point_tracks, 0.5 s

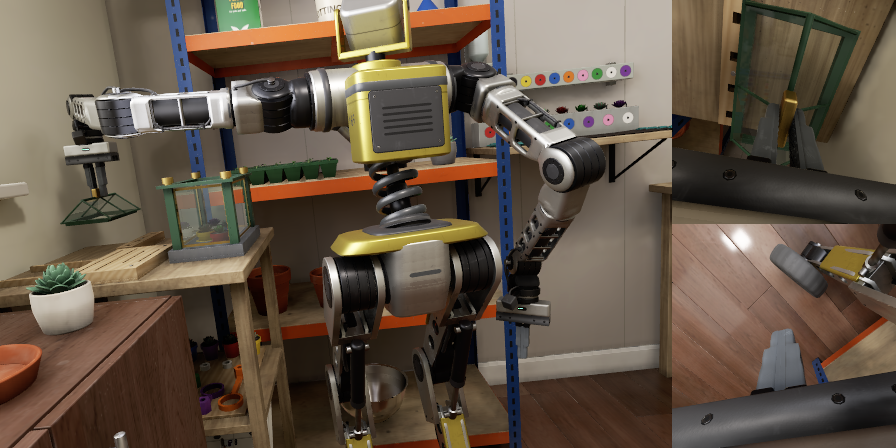R 429 294 1039, 1 100 6, -88 -2 48, 0. L -596 -80 1139, 10 98 17, -99 10 0, 12. Base. Camera 1033, -10 -98 -17
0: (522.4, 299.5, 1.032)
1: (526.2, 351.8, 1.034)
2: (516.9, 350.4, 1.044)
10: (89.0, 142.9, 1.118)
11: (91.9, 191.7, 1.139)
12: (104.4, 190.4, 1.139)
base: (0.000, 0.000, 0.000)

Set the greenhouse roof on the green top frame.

0: (522.4, 299.6, 1.032)
1: (526.3, 351.9, 1.034)
2: (516.8, 350.5, 1.044)
10: (90.3, 140.2, 1.116)
11: (95.7, 189.0, 1.136)
12: (103.6, 188.1, 1.136)
base: (0.000, 0.000, 0.001)
